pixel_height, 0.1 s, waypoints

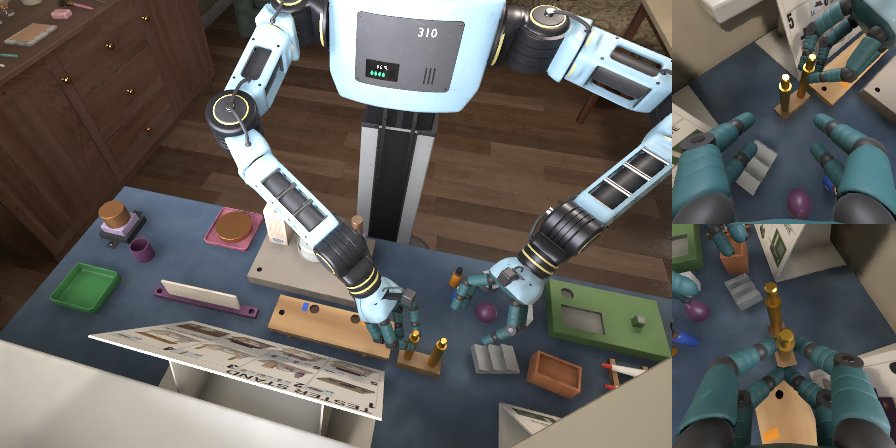R 125 695 298, 55 76 -35, -53 0 -85, 11, tips 19 -12 130, 19 15 130, -19 4 130, -19 -5 130. L 250 656 312, -54 77 -34, -52 0 85, 60, tips 18 38 131, 19 -38 131, -19 -38 131, -19 38 131. Base. Camera 792, 0 77 63, 100 0 0

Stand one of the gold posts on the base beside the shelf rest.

R405331118501500501489t500526485i500461473m500465471r500536470 L475319136500501500501t500501500i500500500m500500500r500501500 B500500500
